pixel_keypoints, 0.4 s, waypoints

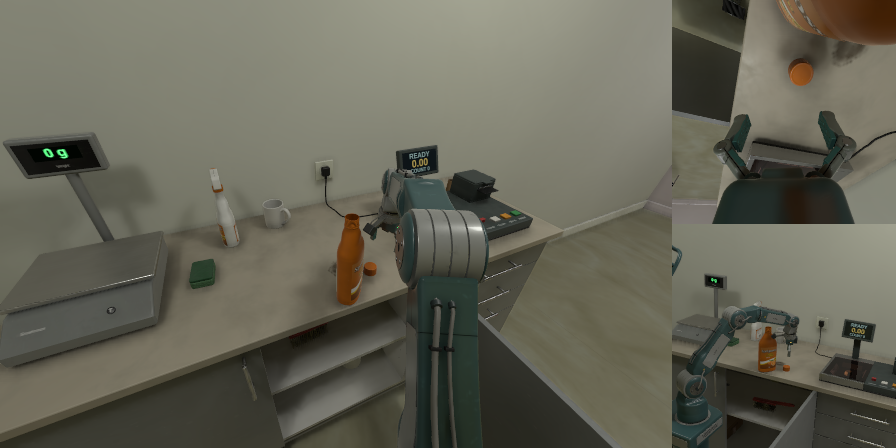R 142 62 790, -6 82 57, -74 -42 52, 70. Camera 1504, 0 -84 -54

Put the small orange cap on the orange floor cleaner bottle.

R546494555553550563526535540
